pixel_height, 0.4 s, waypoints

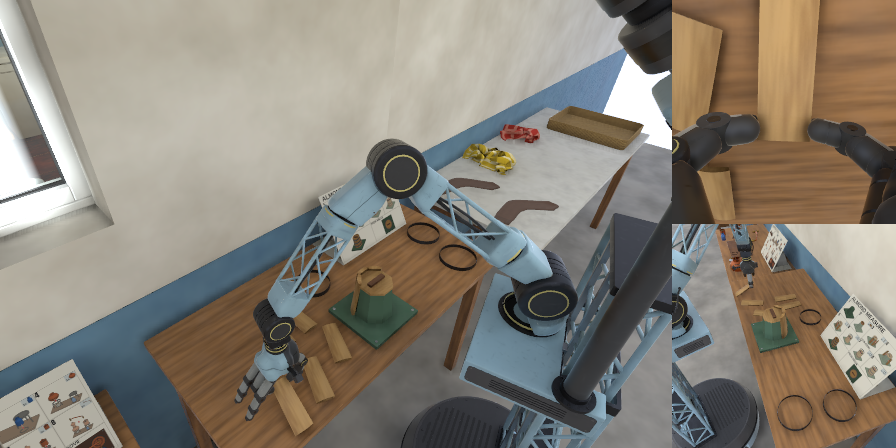R -140 1051 667, -1 100 1, -79 0 -62, 42, tips 0 -34 158, 30 114 165, 0 31 161, -30 114 165. Base. Camera 1130, 1 59 81, 100 -2 0

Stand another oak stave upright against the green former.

R285385111500500499485t500502499i500504497m500497499r500505497
